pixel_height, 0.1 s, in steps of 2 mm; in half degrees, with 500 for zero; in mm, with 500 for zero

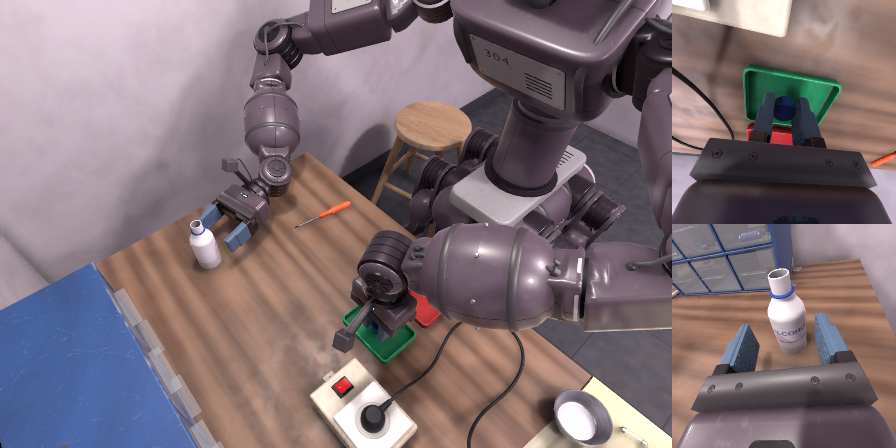R -241 626 529, -58 12 -80, -81 0 59, 70. L 65 646 342, 0 100 -1, -65 1 76, 24. Camera 1405, -1 75 66, 100 2 0

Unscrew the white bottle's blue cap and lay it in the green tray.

R237227397501482505497 L379327372500500500476
